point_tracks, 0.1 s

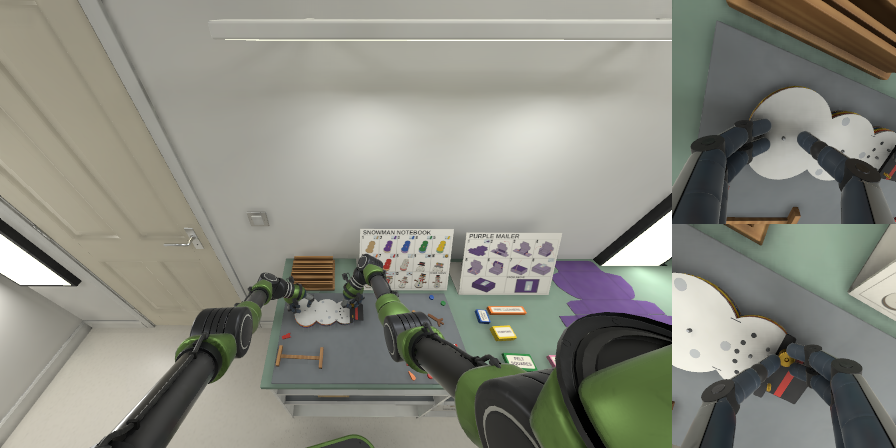R 69 348 1006, 0 74 68, 85 -35 38, 7, tips 0 -12 145, 12 12 147, -12 12 146. L -141 356 1001, 20 68 70, 95 -31 3, 28, tips 0 23 145, 12 -22 146, -12 -22 146. Base. Camera 1849, 0 -73 -68
0: (352.4, 288.3, 0.925)
1: (348.4, 305.0, 1.001)
2: (353.6, 301.9, 1.011)
3: (0.000, -0.012, 0.145)
4: (0.012, 0.012, 0.147)
5: (-0.012, 0.012, 0.146)
10: (293.2, 292.3, 0.917)
11: (307.6, 303.8, 1.002)
12: (297.0, 307.4, 1.000)
13: (0.000, 0.023, 0.145)
14: (0.012, -0.022, 0.146)
15: (-0.012, -0.022, 0.146)
base: (0.000, 0.000, 0.000)

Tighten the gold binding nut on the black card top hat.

0: (352.4, 288.3, 0.926)
1: (348.9, 304.3, 1.004)
2: (353.1, 302.6, 1.010)
3: (0.000, -0.004, 0.142)
4: (0.012, 0.005, 0.144)
5: (-0.012, 0.006, 0.144)
10: (293.2, 293.1, 0.917)
11: (308.0, 304.4, 1.002)
12: (296.7, 308.2, 1.001)
14: (0.012, -0.023, 0.147)
15: (-0.012, -0.026, 0.148)
